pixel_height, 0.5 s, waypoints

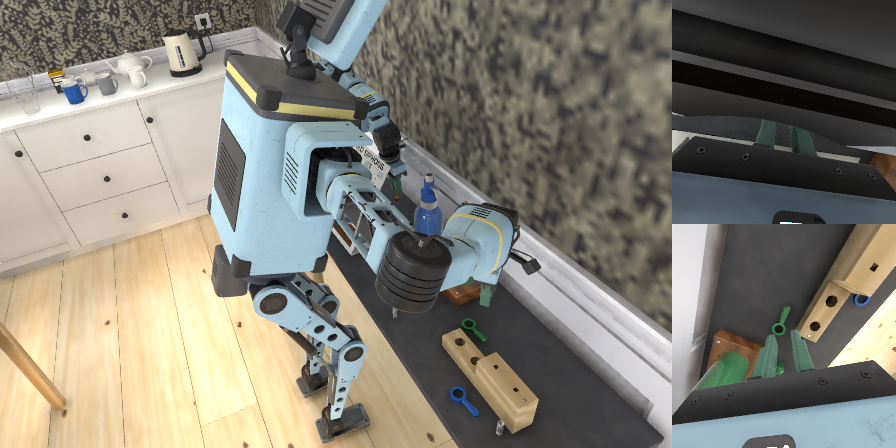R 256 797 728, 0 100 -1, -46 -1 -89, 20. L 113 887 1337, 13 99 7, 39 1 -92, 19. Base. Camera 941, -7 61 79, 99 11 0

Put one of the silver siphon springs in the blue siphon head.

R486297143500499500500 L395185059500499499482 B500500500
